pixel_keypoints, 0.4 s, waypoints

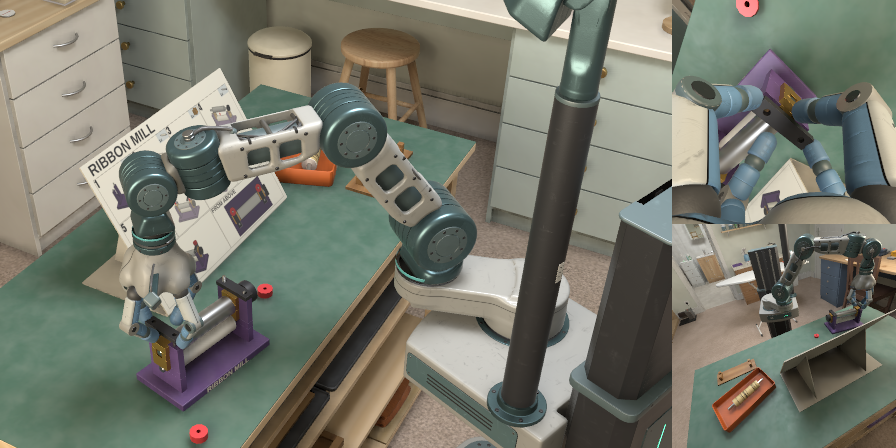R -261 156 1399, -2 81 59, -77 -39 50, 63, tips 0 -40 157, 24 0 152, 0 42 157, -24 0 153. Base. Camera 1090, 2 -81 -59

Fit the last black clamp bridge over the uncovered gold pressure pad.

R322564503344670505315641500t500514496i496500498m500476492r504500498 B500500500
